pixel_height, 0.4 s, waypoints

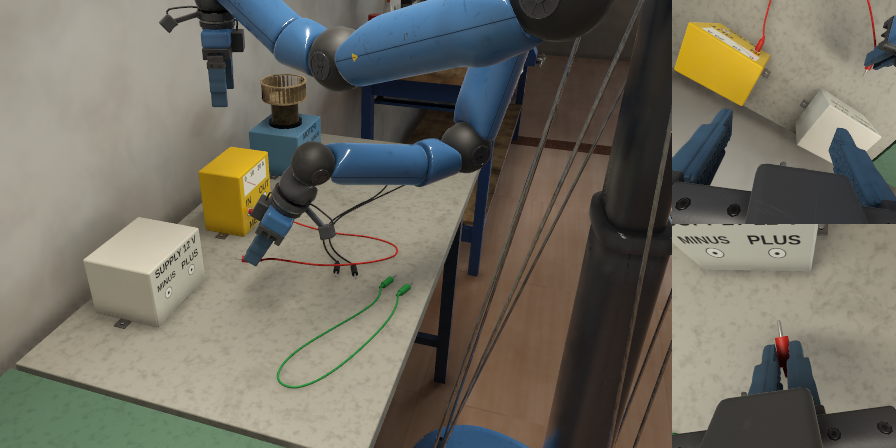R -159 635 1005, -52 85 7, 12 0 99, 11. L -220 379 1186, -2 100 2, 3 2 -100, 94. Base. Camera 733, -1 49 87, 100 1 0

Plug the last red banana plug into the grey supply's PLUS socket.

R226267071500524500489 L222090355 B500500500
